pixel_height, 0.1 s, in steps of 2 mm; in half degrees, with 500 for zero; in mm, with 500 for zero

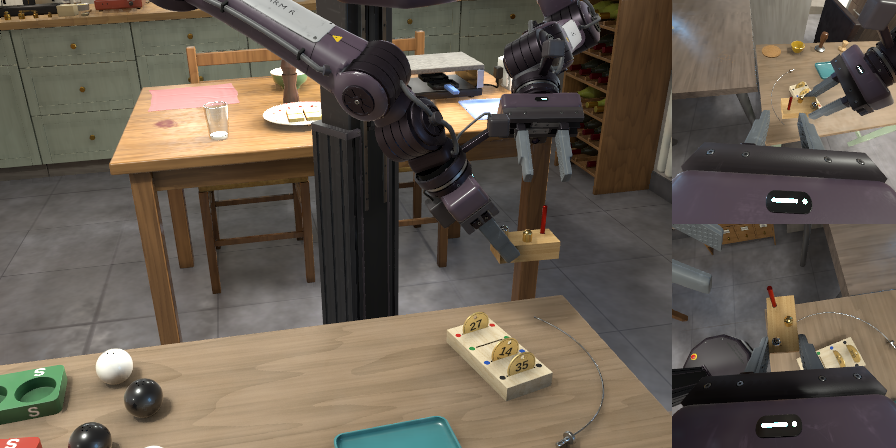R 205 409 777, 60 80 6, 10 0 -100, 40. L 278 338 850, -6 59 -81, -100 -1 7, 40. Camera 1331, -2 43 90, 100 4 0

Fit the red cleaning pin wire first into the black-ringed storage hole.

R476247461500500500490 L545156503500500500500
